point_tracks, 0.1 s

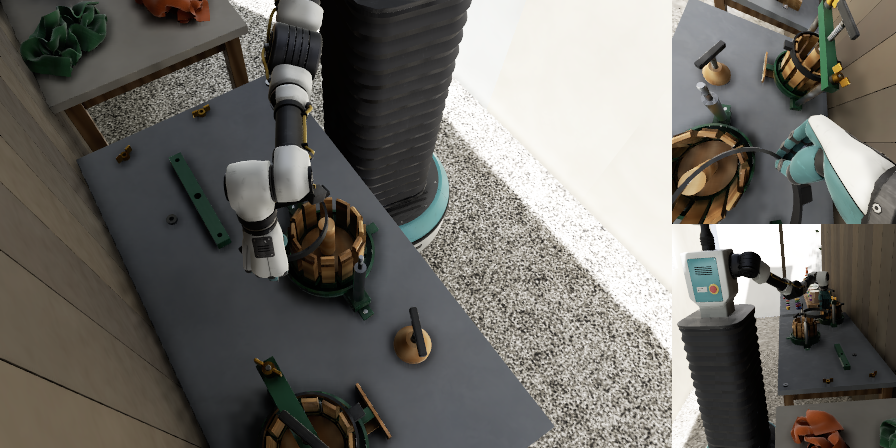R -104 65 986, 3 12 99, 9 99 -12, 0, tips 13 40 124, 18 54 125, 4 54 126, -12 47 120, -28 51 110. Base. Camera 1104, -1 -48 -87
0: (270.7, 253.1, 0.867)
1: (280.0, 251.7, 0.988)
2: (280.8, 262.1, 0.985)
3: (0.013, 0.040, 0.124)
4: (0.018, 0.054, 0.125)
5: (0.004, 0.054, 0.126)
6: (-0.012, 0.047, 0.120)
7: (-0.028, 0.051, 0.110)
base: (0.000, 0.000, 0.000)

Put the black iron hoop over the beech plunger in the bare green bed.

0: (276.1, 251.7, 0.866)
1: (284.8, 250.0, 0.986)
2: (285.6, 260.5, 0.984)
3: (0.016, 0.073, 0.106)
4: (0.020, 0.035, 0.116)
5: (0.005, 0.044, 0.121)
6: (-0.011, 0.046, 0.120)
base: (0.000, 0.000, 0.001)
